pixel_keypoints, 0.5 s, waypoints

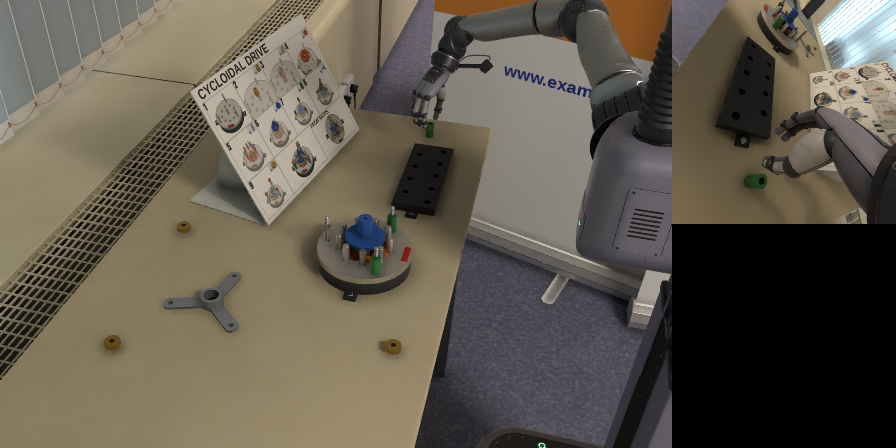R 212 -239 1674, 1 79 61, -73 42 -53, 33, tips 12 17 105, 20 62 106, 5 62 105, -8 33 56. Base. Camera 903, 0 -79 -61

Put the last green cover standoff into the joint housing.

R598262520604328519584338520t500500500i500500500m500500500r500500500 B500500500
